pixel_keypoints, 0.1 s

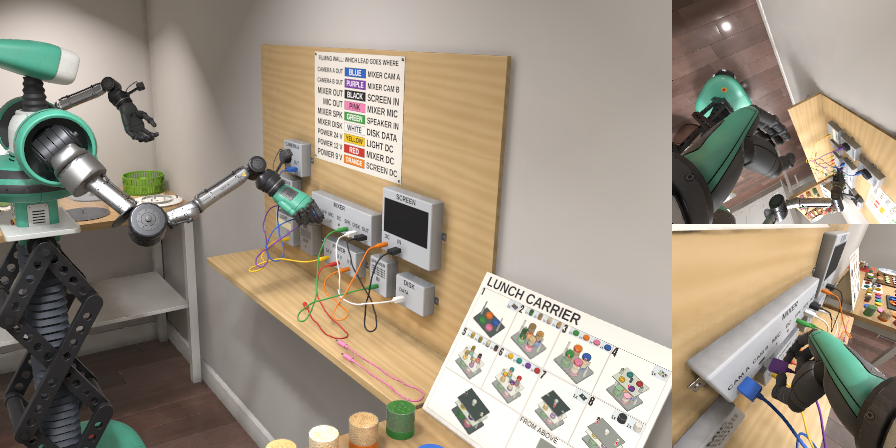R -63 -3 1898, 38 73 57, 71 17 -68, 8, tips 19 31 107, 18 63 108, 7 46 62, -10 44 55, -22 42 50. L -618 -321 2300, 78 36 -51, 6 -85 -52, 20, tips 15 -29 124, 21 -64 125, 4 -65 125, -12 -65 122, -28 -67 109. Base. Camera 737, 1 -96 -28

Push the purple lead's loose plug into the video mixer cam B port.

R460450499475496499480498502t500511494i502488493m500500500r500499501l500500500 L296343500318348499319368501t500500500i500500500m500500500r500500500l500500500
